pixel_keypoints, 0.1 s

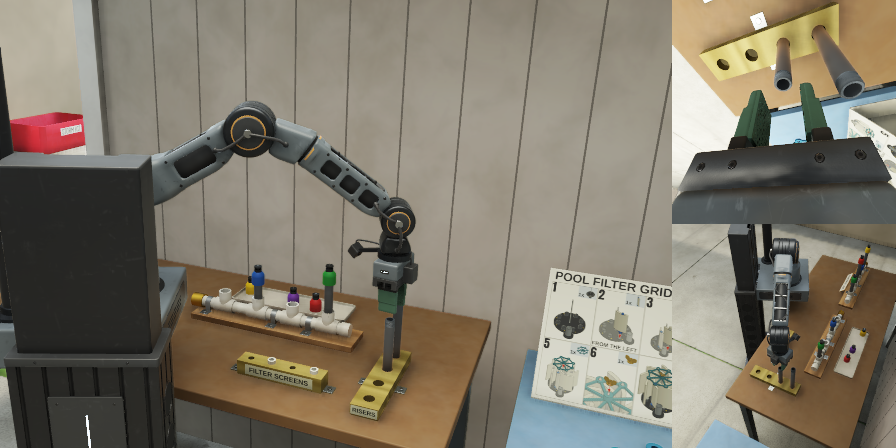R 118 166 1382, -2 95 32, 47 -27 84, 34. Base. Camera 774, 3 -95 -31

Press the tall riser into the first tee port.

R556541502549628502559614502 B500500500
